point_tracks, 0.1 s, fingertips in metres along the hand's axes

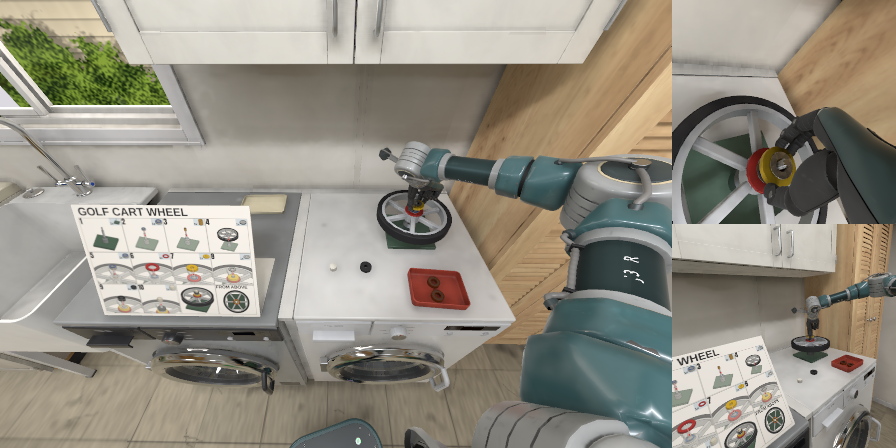R 259 -67 718, 3 70 72, 77 -47 43, 40, tips 15 19 124, 24 74 125, 6 74 125, -10 43 56, -22 42 51. Base. Camera 1454, 0 -71 -71
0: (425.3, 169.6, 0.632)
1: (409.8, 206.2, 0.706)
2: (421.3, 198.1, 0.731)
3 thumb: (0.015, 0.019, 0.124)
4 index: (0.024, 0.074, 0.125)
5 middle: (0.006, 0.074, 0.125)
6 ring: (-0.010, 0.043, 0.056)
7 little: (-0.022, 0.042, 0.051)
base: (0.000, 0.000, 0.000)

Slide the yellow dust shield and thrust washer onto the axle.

0: (423.6, 174.1, 0.643)
1: (410.0, 208.6, 0.720)
2: (418.6, 202.5, 0.739)
3 thumb: (0.016, 0.031, 0.122)
4 index: (0.023, 0.068, 0.125)
5 middle: (0.006, 0.067, 0.123)
6 ring: (-0.010, 0.044, 0.055)
7 little: (-0.021, 0.041, 0.052)
